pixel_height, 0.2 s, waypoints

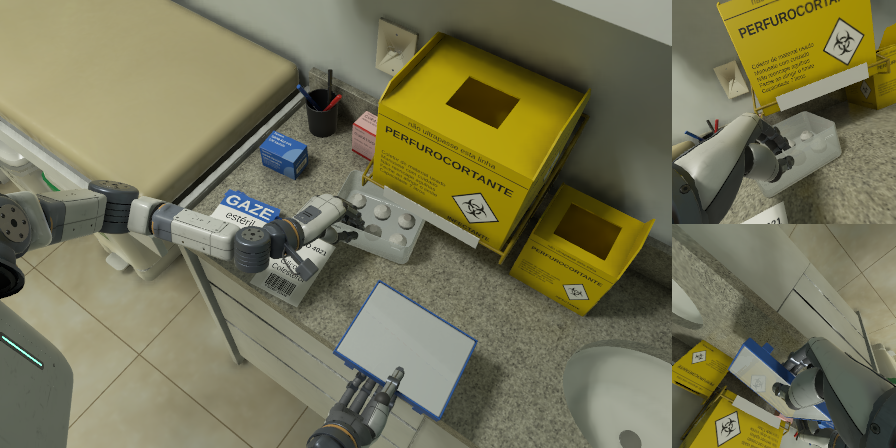R 87 806 251, 55 -1 83, 1 100 1, 3, tips 16 35 124, 20 54 125, 5 52 124, -12 50 121, -28 53 109. L 32 864 548, 56 81 17, -48 49 -72, 0, tips 16 -40 124, 21 -56 125, 5 -51 125, -13 -47 121, -27 -50 109. Camera 926, 0 84 55, 100 0 0

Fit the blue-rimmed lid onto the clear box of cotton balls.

R395377120500500500497t499519493i500489495m500496498r500499500l500500500 L367242064499500500501t501487495i500508497m499505497r500501500l499500500
